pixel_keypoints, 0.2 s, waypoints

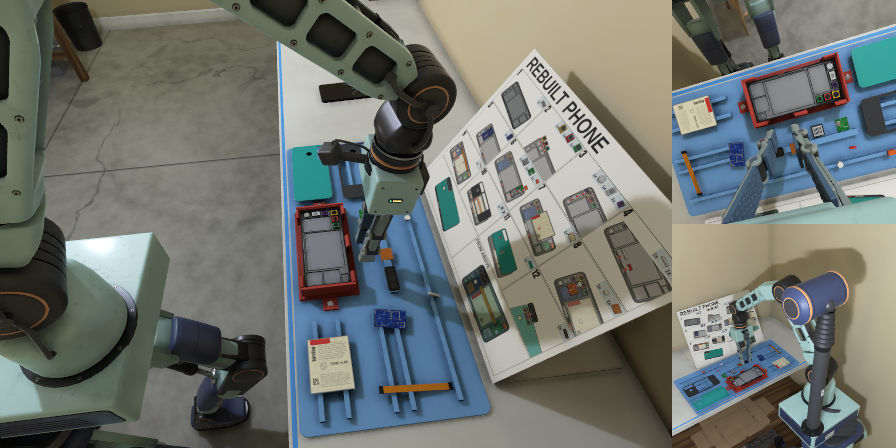R 50 30 635, -13 63 76, -10 -78 62, 25. Camera 578, -3 -63 -78

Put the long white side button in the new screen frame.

R587467474560556480556531469
